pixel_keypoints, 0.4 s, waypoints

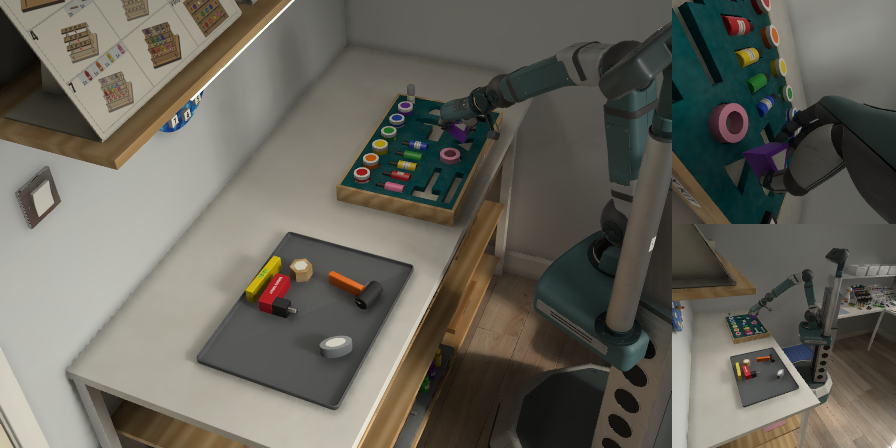R 306 -243 2110, 20 30 93, -95 -17 26, 33, tips 16 17 124, 21 73 125, 4 58 126. Base. Camera 1338, -6 -75 -66

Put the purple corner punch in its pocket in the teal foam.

R620331518632362517617358516t499511498i500495499m501495497 B500500500
